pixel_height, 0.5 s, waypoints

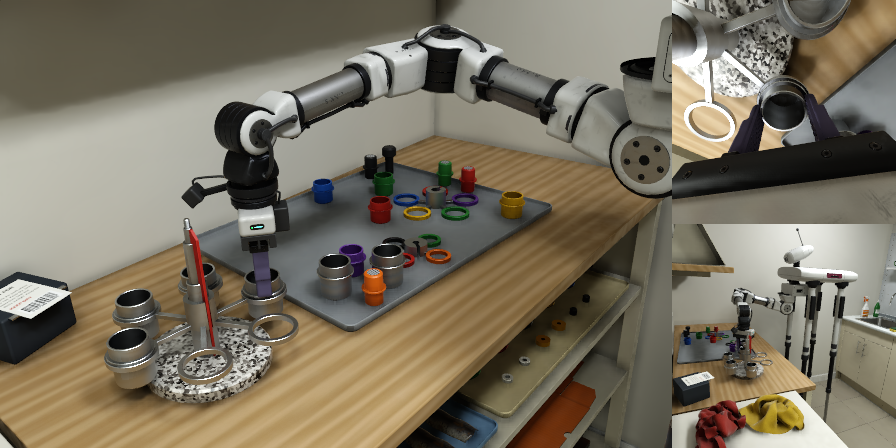R -130 449 812, 0 100 -1, -16 1 99, 50. Base. Camera 541, -2 41 91, 100 5 0

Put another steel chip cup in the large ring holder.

R262278089500500500514 B500499500
